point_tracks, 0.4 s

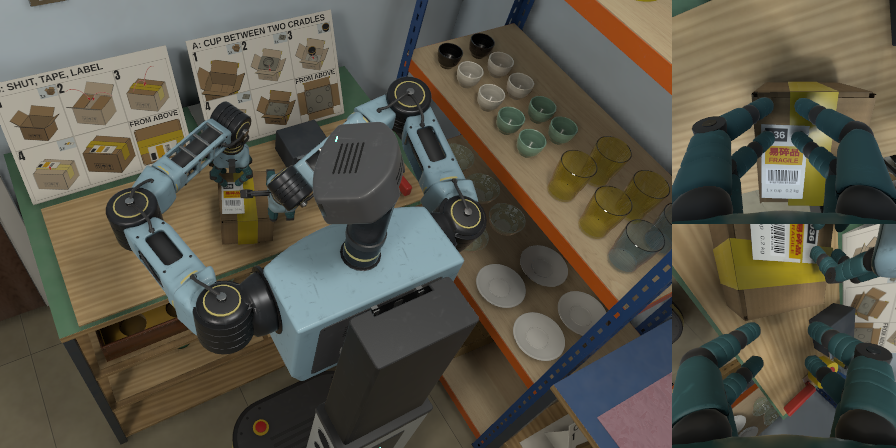R -132 -64 1393, -20 3 98, -6 -100 1, 42, tips 18 -29 131, 19 29 131, -19 29 131, -19 -29 131. L -256 -118 1483, -15 45 88, 98 -6 19, 18, tips 18 17 131, 19 -17 131, -19 -17 131, -19 15 131. Base. Camera 1278, 12 -58 -80
0: (283.3, 191.2, 1.275)
1: (278.3, 208.6, 1.392)
2: (276.7, 181.9, 1.393)
3: (0.018, -0.029, 0.131)
4: (0.019, 0.029, 0.131)
5: (-0.019, 0.029, 0.131)
6: (-0.019, -0.029, 0.131)
10: (229.8, 147.3, 1.377)
11: (238.0, 174.3, 1.487)
12: (222.2, 175.0, 1.479)
13: (0.018, 0.017, 0.131)
14: (0.019, -0.017, 0.131)
15: (-0.019, -0.017, 0.131)
16: (-0.019, 0.015, 0.131)
base: (0.000, 0.000, 0.000)

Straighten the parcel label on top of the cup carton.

0: (335.9, 153.3, 1.293)
1: (328.8, 186.2, 1.398)
2: (325.8, 161.4, 1.415)
3: (0.018, -0.028, 0.131)
10: (230.7, 159.7, 1.362)
11: (238.9, 186.0, 1.472)
12: (222.9, 186.8, 1.464)
15: (-0.019, -0.019, 0.132)
16: (-0.019, 0.017, 0.131)
